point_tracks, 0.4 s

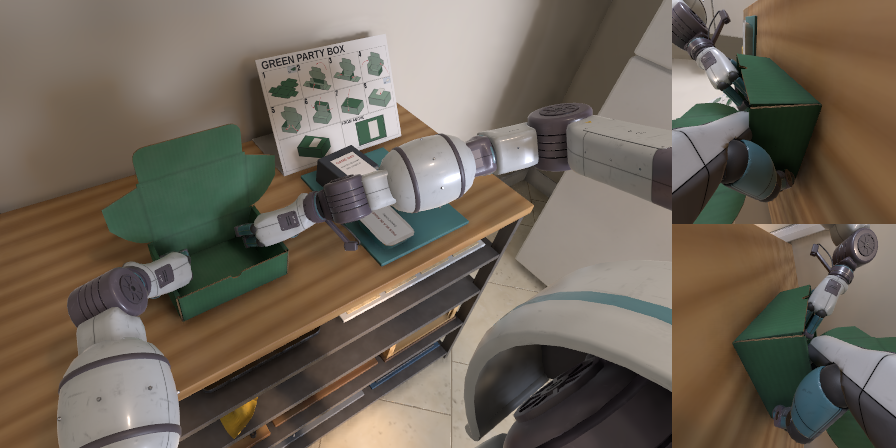R -175 16 1030, -49 5 87, -82 29 -49, 17, tips 23 43 151, 30 82 154, 5 79 154. L -374 97 926, -57 -1 82, -78 32 -54, 3, tips 27 -58 151, 30 -82 153, 6 -81 154. Base. Camera 1650, 9 -70 -71
0: (278.9, 227.8, 0.926)
1: (265.9, 227.7, 1.039)
2: (251.2, 232.6, 1.021)
3: (0.023, 0.043, 0.151)
4: (0.030, 0.082, 0.154)
5: (0.005, 0.079, 0.154)
10: (169.4, 276.7, 0.828)
11: (147.9, 272.2, 0.920)
12: (159.1, 268.0, 0.932)
13: (0.027, -0.058, 0.151)
14: (0.030, -0.082, 0.153)
15: (0.006, -0.081, 0.154)
base: (0.000, 0.000, 0.000)

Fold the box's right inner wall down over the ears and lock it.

0: (280.5, 227.1, 0.934)
1: (264.0, 228.6, 1.042)
2: (256.0, 231.2, 1.032)
3: (0.024, 0.065, 0.142)
4: (0.030, 0.064, 0.148)
5: (0.006, 0.065, 0.150)
10: (171.5, 282.5, 0.839)
11: (149.5, 275.6, 0.931)
12: (159.2, 272.0, 0.942)
13: (0.027, -0.086, 0.136)
14: (0.030, -0.066, 0.149)
15: (0.007, -0.071, 0.150)
base: (0.000, 0.000, -0.001)
